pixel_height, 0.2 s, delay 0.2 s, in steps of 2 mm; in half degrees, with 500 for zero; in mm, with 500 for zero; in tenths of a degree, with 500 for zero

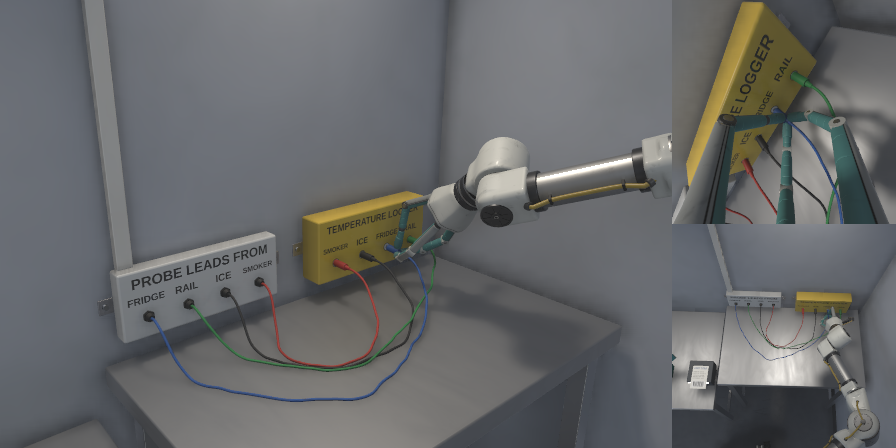R 123 414 1080, -47 68 57, 43 74 -52, 6, tips 0 -5 196, 7 8 199, -7 10 200. Base. Camera 1395, 0 32 95, 100 0 0

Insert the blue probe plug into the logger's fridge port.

R393244492501500501504t500508497i479483490m521481490 B500500500
